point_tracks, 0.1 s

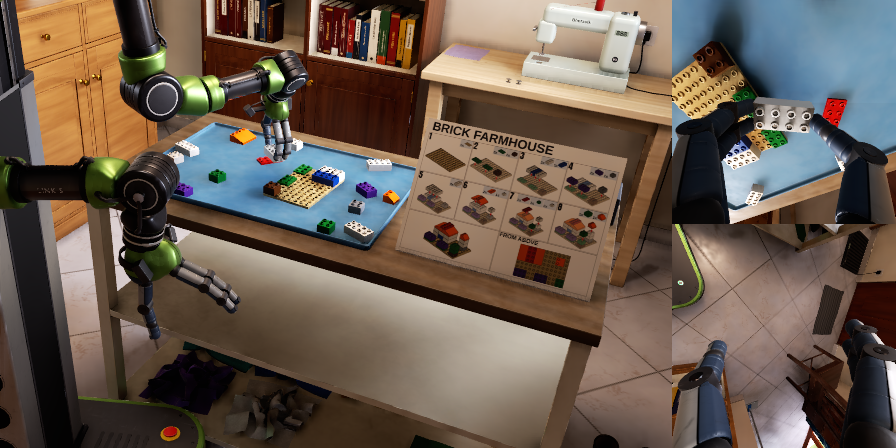R -229 146 1131, 45 80 39, 89 -36 -29, 126, tips 0 -75 146, 12 74 147, -12 74 147. L -157 -193 1823, -6 87 49, -47 -46 75, 57, tips 0 36 145, 12 -38 146, -12 -38 146. Base. Camera 817, 7 -87 -49
0: (148.2, 255.8, 1.084)
1: (152.9, 329.6, 1.152)
2: (229.2, 299.8, 1.110)
3: (0.000, -0.075, 0.146)
4: (0.012, 0.074, 0.147)
5: (-0.012, 0.074, 0.147)
10: (274.4, 102.7, 1.764)
11: (267.5, 141.8, 1.852)
12: (279.8, 153.2, 1.794)
13: (0.000, 0.036, 0.145)
14: (0.012, -0.038, 0.146)
15: (-0.012, -0.038, 0.146)
base: (0.000, 0.000, 0.000)

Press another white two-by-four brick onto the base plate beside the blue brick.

0: (148.1, 255.9, 1.084)
1: (152.8, 329.7, 1.152)
2: (229.2, 299.8, 1.110)
10: (299.8, 108.6, 1.740)
11: (289.9, 150.0, 1.817)
12: (306.9, 157.7, 1.781)
13: (0.000, 0.005, 0.135)
14: (0.012, -0.011, 0.140)
15: (-0.012, -0.012, 0.141)
